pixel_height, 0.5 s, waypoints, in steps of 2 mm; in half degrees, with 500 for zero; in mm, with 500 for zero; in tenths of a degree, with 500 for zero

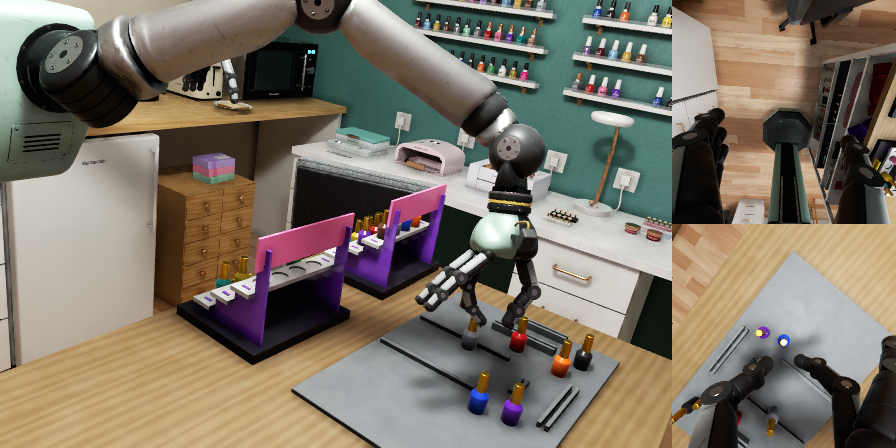R 281 380 744, 2 95 -30, -100 -1 -8, 22, tips 0 -21 145, 23 102 129, 0 19 147, -23 102 129. L -269 239 1469, 0 100 0, 79 0 -61, 126, tips 0 76 145, 23 -74 147, 0 -74 147, -23 -74 147. Base. Camera 1397, 5 34 94, 99 -14 0

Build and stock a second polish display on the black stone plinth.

R526363483495469498501t500500500i500500500m500500500r500500500 L212090579 B500500500
